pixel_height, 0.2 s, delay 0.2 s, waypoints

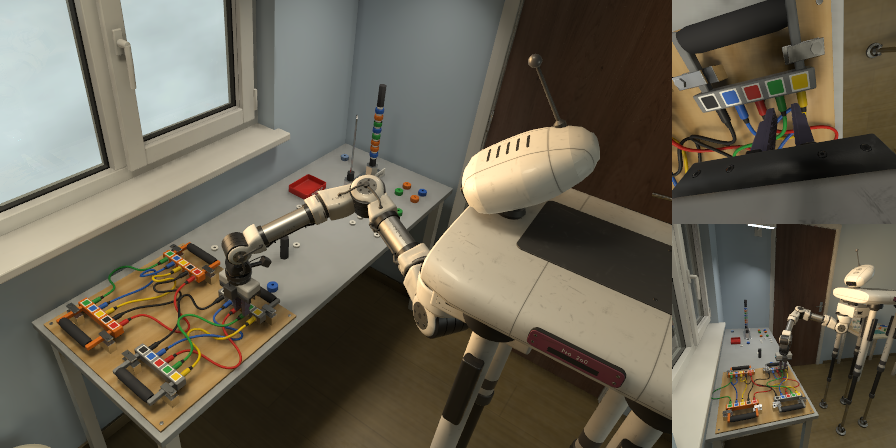R -185 1075 1025, 2 100 3, 80 0 -60, 21. Base. Camera 1155, 4 60 80, 100 -7 0

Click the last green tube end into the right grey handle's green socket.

R254293172500500500519 B500500500
